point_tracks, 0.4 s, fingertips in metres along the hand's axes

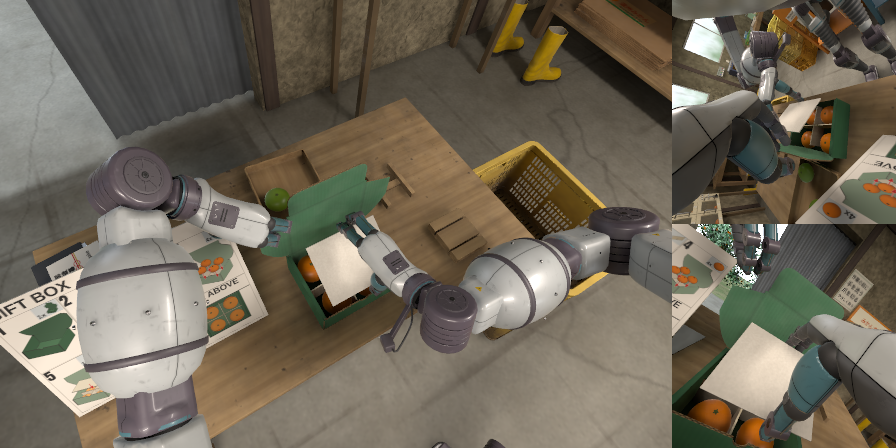R 51 68 830, -28 5 96, -42 -90 -7, 119, tips 21 -18 150, 30 133 152, 6 133 153. L -142 7 720, 9 4 99, -96 -24 10, 22, tips 21 -37 153, 30 -79 154, 6 -79 155. Base. Camera 910, 5 -49 -87
0: (381.2, 257.2, 0.715)
1: (372.6, 284.6, 0.835)
2: (345.2, 225.7, 0.825)
3 thumb: (0.021, -0.018, 0.150)
4 index: (0.030, 0.133, 0.152)
5 middle: (0.006, 0.133, 0.153)
10: (235.2, 224.7, 0.600)
11: (247.2, 224.2, 0.722)
12: (268.6, 229.7, 0.718)
13 thumb: (0.021, -0.037, 0.153)
14 index: (0.030, -0.079, 0.154)
15 middle: (0.006, -0.079, 0.155)
base: (0.000, 0.000, 0.000)

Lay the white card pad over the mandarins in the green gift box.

0: (381.4, 257.0, 0.715)
1: (372.5, 283.9, 0.835)
2: (345.7, 226.4, 0.825)
3 thumb: (0.021, -0.013, 0.151)
4 index: (0.030, 0.127, 0.154)
5 middle: (0.006, 0.129, 0.154)
10: (232.7, 213.0, 0.605)
11: (249.4, 220.7, 0.726)
12: (267.6, 231.9, 0.717)
13 thumb: (0.022, -0.038, 0.153)
14 index: (0.030, -0.078, 0.154)
